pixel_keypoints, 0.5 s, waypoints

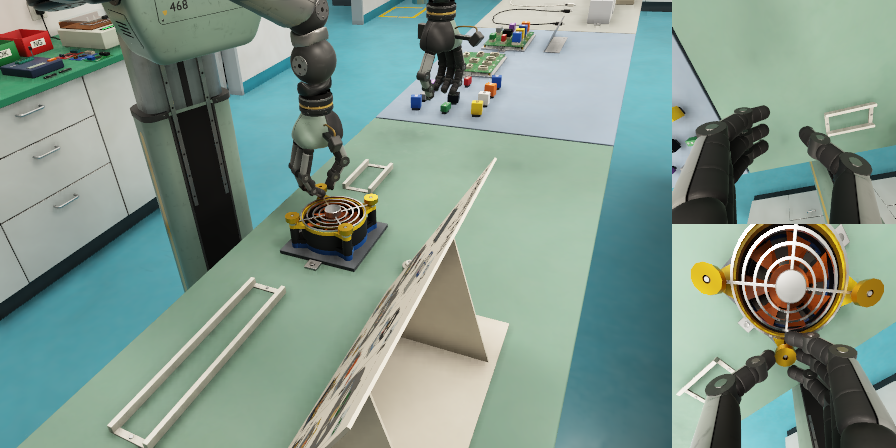R -28 -76 1025, 4 84 54, -89 27 -36, 20, tips 0 -18 145, 23 10 145, 0 20 147, -23 10 145. L 222 -296 1181, 6 84 54, -71 41 -57, 34, tips 0 27 145, 23 -25 147, 0 -25 147, -23 -25 146. Base. Camera 573, -8 -84 -54

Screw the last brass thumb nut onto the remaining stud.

R481353495489443485479438512t500510496i500501500m500489496r500501500 L602213500593301502606293499t500500500i500501499m500500500r500500500
